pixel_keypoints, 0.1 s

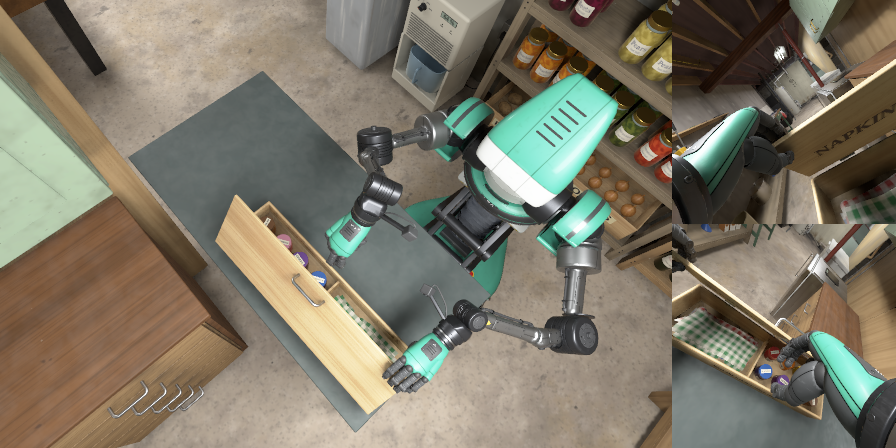R 29 72 1033, 0 34 94, -73 64 -23, 33, tips 15 23 125, 23 71 126, 6 71 125, -10 40 66, -22 39 59. L 127 342 989, -53 65 54, 56 -21 80, 8, tips 15 -35 124, 21 -62 125, 4 -55 126, -13 -63 121, -27 -56 109. Base. Camera 1264, 5 -37 -93

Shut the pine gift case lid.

R512521500518533499504552501t500500500i500500500r500500500l501501500 L594671526561709517557716522t501498500i500499500m500502499r500500500l500500500 B500500500
